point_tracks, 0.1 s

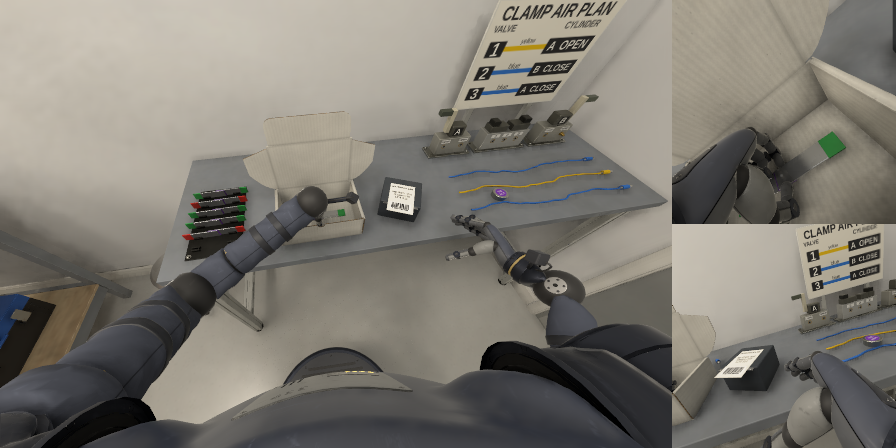R 314 35 599, -73 3 68, 33 -86 39, 96, tips 15 -12 123, 21 106 124, 4 106 125, -13 107 122, -28 104 102. L -59 -23 734, 0 58 81, 18 80 -57, 11, tips 18 -28 107, 18 -64 108, 7 -45 64, -10 -41 57, -22 -41 52. Camera 1435, 0 -58 -81
0: (508.7, 236.7, 0.518)
1: (449.3, 255.9, 0.576)
2: (454.8, 217.7, 0.622)
3: (0.015, -0.012, 0.123)
4: (0.021, 0.106, 0.124)
5: (0.004, 0.106, 0.125)
6: (-0.013, 0.107, 0.122)
7: (-0.028, 0.104, 0.102)
10: (314.4, 190.4, 0.636)
11: (317.8, 219.7, 0.725)
12: (316.5, 212.3, 0.743)
13: (0.018, -0.028, 0.107)
14: (0.018, -0.064, 0.108)
15: (0.007, -0.045, 0.064)
16: (-0.010, -0.041, 0.057)
17: (-0.022, -0.041, 0.052)

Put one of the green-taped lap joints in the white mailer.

0: (508.6, 236.7, 0.517)
1: (449.2, 255.9, 0.576)
2: (454.8, 217.7, 0.622)
10: (314.4, 190.7, 0.637)
11: (317.6, 218.6, 0.729)
12: (316.8, 213.8, 0.741)
13: (0.018, -0.031, 0.105)
14: (0.018, -0.060, 0.106)
16: (-0.011, -0.042, 0.057)
17: (-0.021, -0.040, 0.052)
